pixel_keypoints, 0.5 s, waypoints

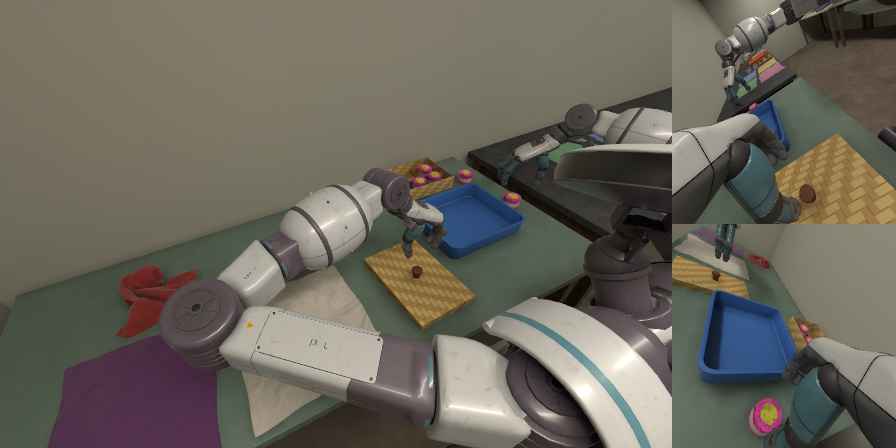R 655 -155 1140, 5 75 65, -98 -8 17, 83, tips 21 6 153, 30 109 155, 6 110 154. L 234 62 879, 6 76 65, -89 34 -32, 62, tips 21 -17 153, 30 -99 155, 6 -99 155. Base. Camera 773, -5 -76 -65

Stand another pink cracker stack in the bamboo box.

R685416545688461537661454547t500503500i500498500m500498500 L589481500571541499596523502t500500500i500500500 B500500500
